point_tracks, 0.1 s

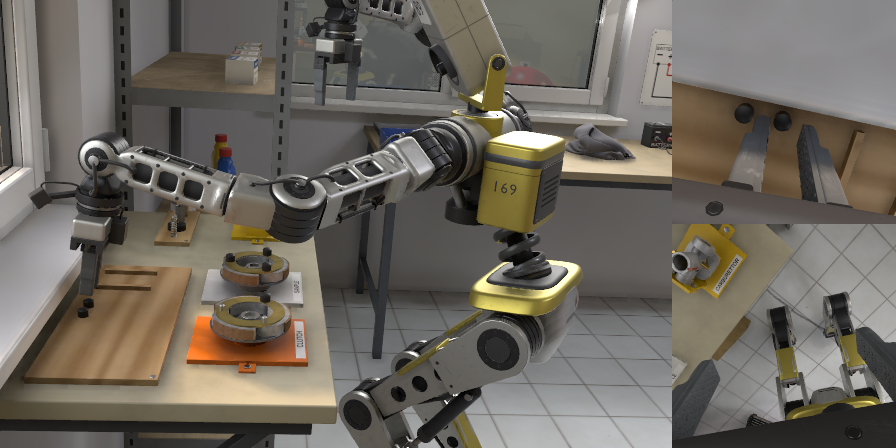R 0 -270 1544, -7 95 31, 54 -22 81, 110. L -385 92 1136, -21 93 29, -8 -31 95, 24. Base. Camera 502, 7 -95 -31
0: (338.7, 37.8, 1.507)
1: (317.7, 98.5, 1.491)
2: (351.0, 93.5, 1.597)
10: (97.1, 210.0, 1.101)
11: (91.8, 276.7, 1.157)
12: (85.0, 287.6, 1.116)
base: (0.000, 0.000, 0.000)

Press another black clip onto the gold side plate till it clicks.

0: (338.9, 37.8, 1.507)
1: (317.8, 98.5, 1.491)
2: (351.1, 93.5, 1.597)
10: (96.1, 220.1, 1.106)
11: (90.8, 286.2, 1.161)
12: (83.9, 297.3, 1.120)
